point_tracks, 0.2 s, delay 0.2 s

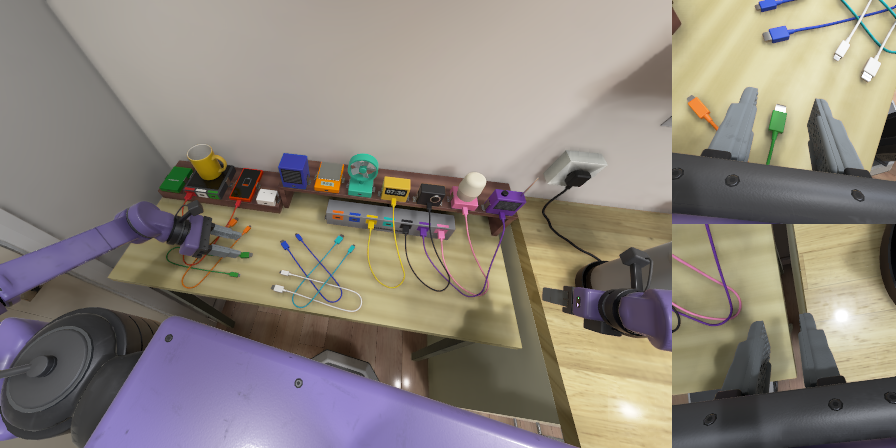R 470 153 535, 8 12 99, 99 13 -9, 28. L -274 56 687, 72 28 63, 15 83 -54, 46. Base. Head 16 57. Camera 680, 0 -54 -84
0: (615.5, 307.2, 0.416)
1: (545.5, 293.6, 0.537)
2: (569.9, 297.3, 0.533)
10: (185.3, 232.0, 0.611)
11: (233.0, 254.4, 0.669)
12: (234.5, 233.2, 0.705)
base: (0.000, 0.000, 0.000)
head: (0.280, 0.999)

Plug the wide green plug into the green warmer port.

0: (615.6, 307.2, 0.416)
1: (545.6, 293.7, 0.537)
2: (570.0, 297.4, 0.533)
10: (181.0, 235.9, 0.628)
11: (228.0, 258.3, 0.680)
12: (231.1, 236.3, 0.716)
